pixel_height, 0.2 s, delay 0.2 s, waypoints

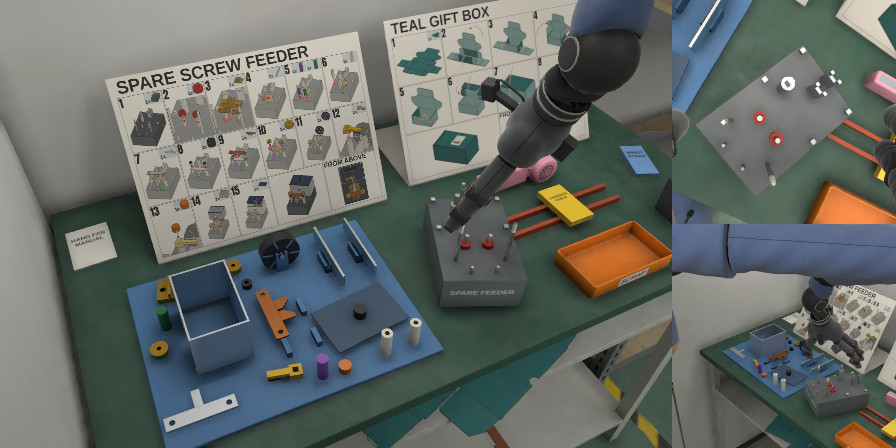R 220 542 658, -20 92 34, 64 -14 75, 148, tips 0 -85 178, 15 86 179, -15 85 179. Base. Camera 734, 0 69 73, 100 0 0

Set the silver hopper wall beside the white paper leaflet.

R450185202489530507490t500504500i500494500m500494500 B500500500
